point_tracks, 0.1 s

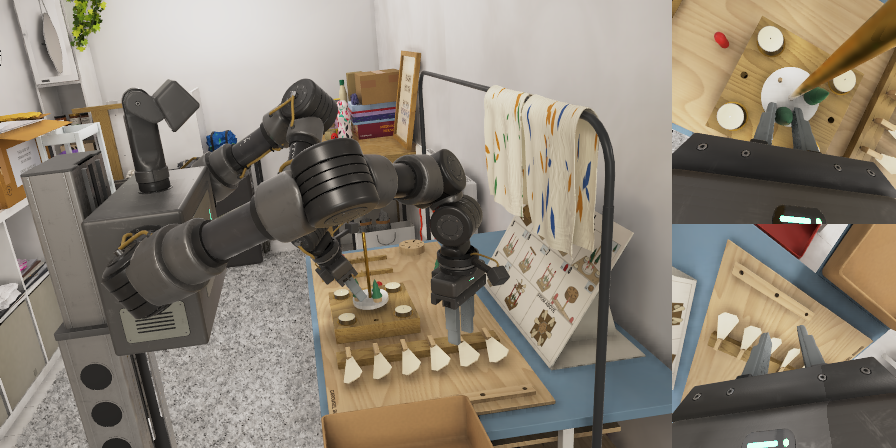R 221 189 1007, 11 94 32, -64 31 -70, 37. L 51 160 1329, 54 72 45, 35 30 -89, 23. Base. Camera 1407, -11 -94 -32
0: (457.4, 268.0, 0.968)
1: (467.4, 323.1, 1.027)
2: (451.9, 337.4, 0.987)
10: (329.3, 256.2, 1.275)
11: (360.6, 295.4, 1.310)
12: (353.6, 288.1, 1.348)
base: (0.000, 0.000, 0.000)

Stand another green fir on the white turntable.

0: (457.3, 267.8, 0.968)
1: (467.3, 322.9, 1.027)
2: (451.8, 337.3, 0.987)
10: (329.3, 256.3, 1.275)
11: (361.9, 296.8, 1.303)
12: (352.6, 287.0, 1.354)
